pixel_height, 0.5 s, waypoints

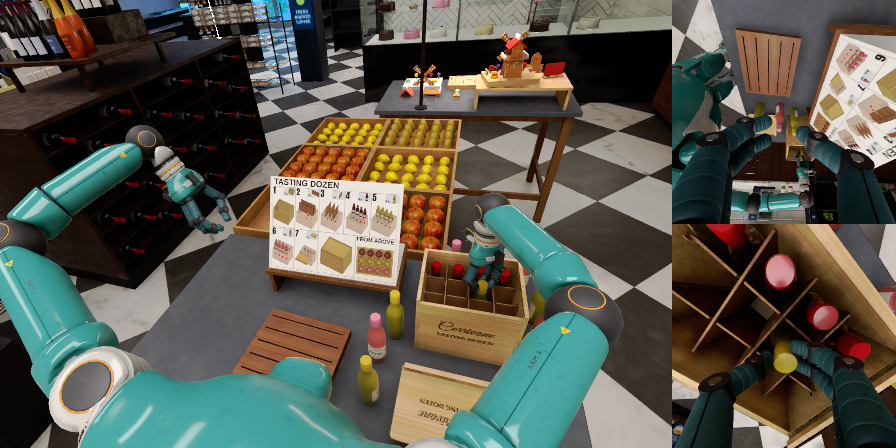R 298 702 598, 4 100 -3, 89 -2 46, 16, tips 0 -17 145, 12 14 146, -12 17 147. L -335 475 658, 47 87 -15, 31 -1 95, 26, tips 0 22 146, 12 -21 147, -12 -21 147. Base. Camera 902, -7 61 79, 99 11 0

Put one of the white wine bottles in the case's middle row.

R480285193500500500485t500527486i500481490m500475488 L219221427500500500501t500500500i500500500m500500500 B500500500
